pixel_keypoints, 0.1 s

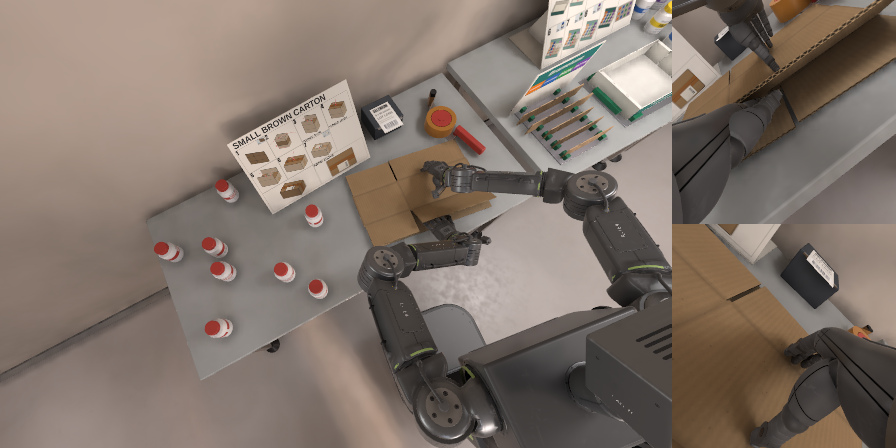R 333 -154 1123, 7 30 95, -41 -86 30, 81, tips 11 -7 103, 18 89 104, 3 88 106, -11 90 102, -24 88 86. L 366 35 1082, 17 28 95, 40 86 -32, 27, tips 46 -87 63, 22 -123 79, 3 -130 84, -14 -122 82, -34 -104 70. Base. Camera 1061, -8 -32 -95

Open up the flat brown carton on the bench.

R600411506599450507587421504t497502500i500500500m501492501r500500500l500500500 L610500511608526508600504511t500500500i500500500m501498497r500500500l500500501 B500500500
